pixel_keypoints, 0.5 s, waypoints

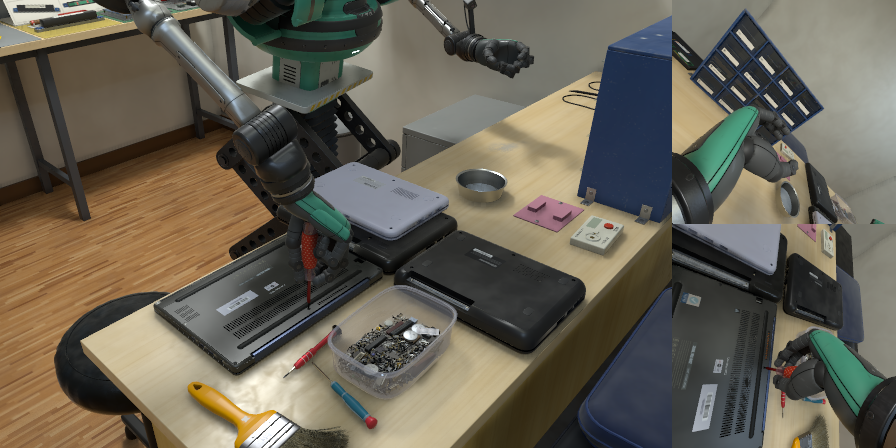R -36 72 859, -21 92 32, 92 7 39, 9, tips 15 32 124, 24 57 125, 6 56 125, -10 44 56, -22 42 50. L 373 -357 1317, -19 52 -83, -98 -5 20, 42, tips 15 -18 124, 23 -75 126, 6 -75 125, -10 -40 66, -21 -39 60. Base. Camera 584, -2 -86 -51

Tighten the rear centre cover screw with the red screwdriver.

R490447495466566497480566493t500515495i498491497m500495498r500500500l500500500 L667232500653255500685255499t500500500i500500500m500500500r500500499l500500500 B500500500
